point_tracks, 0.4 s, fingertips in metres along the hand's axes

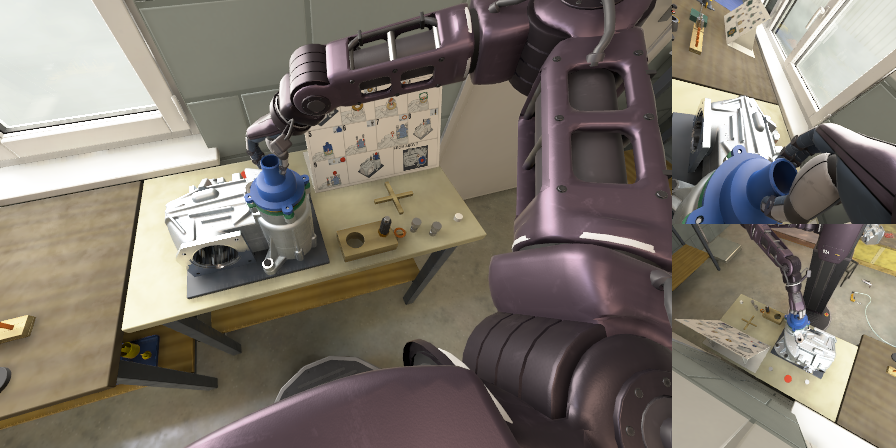R -119 -110 500, -1 56 83, -88 -40 26, 31, tips 13 17 105, 20 61 106, 5 61 105, -9 36 47, -18 35 43. Base. Head -20 57. Camera 1348, 0 -55 -84
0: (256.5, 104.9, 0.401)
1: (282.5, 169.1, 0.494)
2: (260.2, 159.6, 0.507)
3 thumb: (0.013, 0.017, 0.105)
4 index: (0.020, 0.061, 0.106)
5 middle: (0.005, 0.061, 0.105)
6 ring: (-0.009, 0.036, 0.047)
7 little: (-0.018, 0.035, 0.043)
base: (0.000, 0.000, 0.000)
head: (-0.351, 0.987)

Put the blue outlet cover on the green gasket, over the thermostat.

0: (258.3, 111.1, 0.409)
1: (280.4, 171.7, 0.504)
2: (264.6, 164.9, 0.513)
3 thumb: (0.013, 0.021, 0.105)
4 index: (0.019, 0.059, 0.105)
5 middle: (0.006, 0.058, 0.105)
6 ring: (-0.009, 0.035, 0.047)
